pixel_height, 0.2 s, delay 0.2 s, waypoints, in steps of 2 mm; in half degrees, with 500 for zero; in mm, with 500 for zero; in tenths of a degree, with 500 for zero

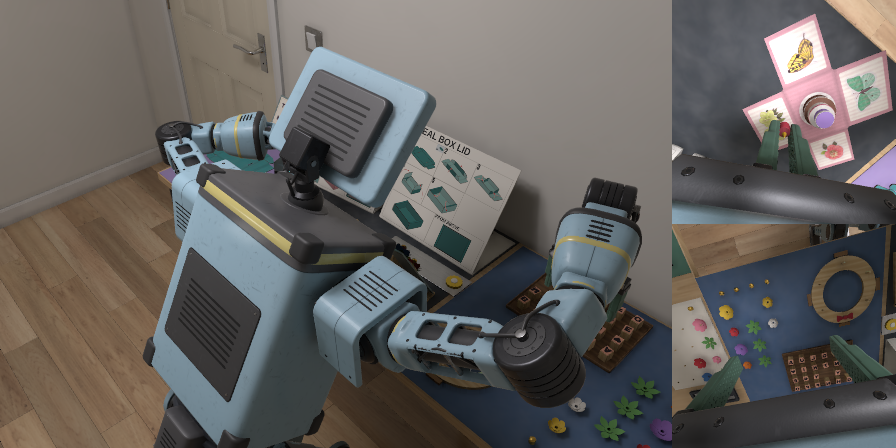R 416 790 778, 0 100 0, -66 0 75, 110. L -140 1014 1410, 0 100 0, -88 0 48, 13. Base. Camera 1917, -2 62 79, 100 3 0

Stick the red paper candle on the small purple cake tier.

R579295564500500500500 L278195448500508501498 B500500500
